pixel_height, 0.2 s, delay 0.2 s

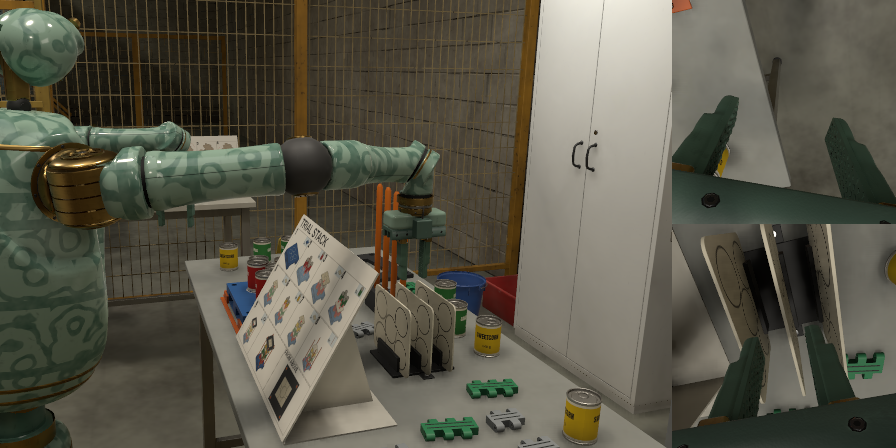R 154 379 1189, 1 100 0, 95 -1 31, 32. L -404 385 1604, 1 100 1, -99 0 11, 66. Base. Camera 563, 0 23 97, 100 -1 0

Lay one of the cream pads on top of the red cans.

R393287158501500500500 L175221179 B500500500
